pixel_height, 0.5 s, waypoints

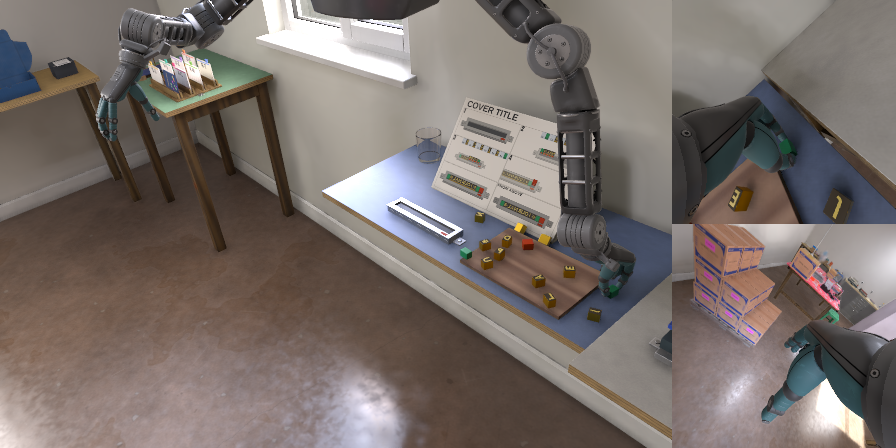R -544 461 1184, 0 100 0, -69 0 -72, 96, tips 15 -12 123, 21 106 124, 4 106 125, -13 107 122. L 506 880 920, 1 100 0, -90 1 -43, 12, tips 15 -28 124, 15 -66 125, 6 -44 74, -10 -40 66. Base. Camera 891, -8 56 83, 99 14 0

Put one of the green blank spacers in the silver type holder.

L612286014500500500488t501485497i502513496m500500494r500500494
